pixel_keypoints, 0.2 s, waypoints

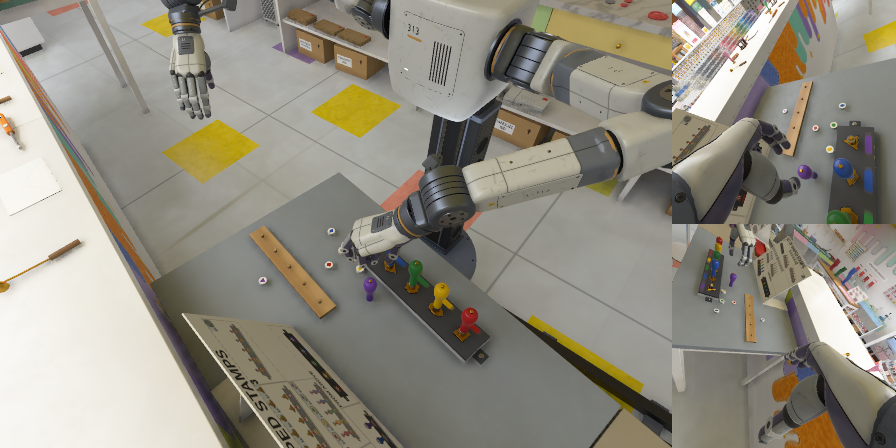R -300 -295 942, 5 63 77, 7 77 -64, 96, tips 15 -12 123, 21 106 124, 4 106 125, -13 107 122, -28 104 102. L 71 61 762, 5 63 78, 98 10 -15, 42, tips 15 -18 124, 24 -75 126, 6 -76 125, -10 -40 66, -21 -39 60. Base. Camera 1638, -5 -63 -77

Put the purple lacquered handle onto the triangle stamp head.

R355237500r500500500 L535505527549560530519565516t500500500m500500500l500500499 B500500500
